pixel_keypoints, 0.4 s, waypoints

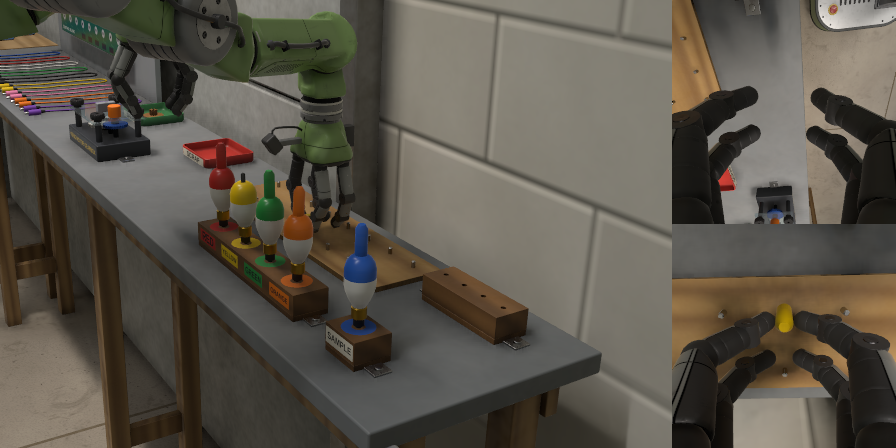R -24 -10 1330, -2 93 36, -53 -32 79, 14, tips 18 -14 147, 18 16 146, -18 15 146, -18 -16 146. L -267 -175 1326, -2 93 36, -91 13 -39, 42, tips 19 29 147, 18 -29 147, -18 -29 146, -18 29 147. Base. Camera 500, 2 -93 -36

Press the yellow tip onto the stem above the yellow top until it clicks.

R484372500486493504479486496t500504499i500496500m500495499r500504499 L314198500299324500337319499t500501500i500500500m500501500r500500500 B500500500
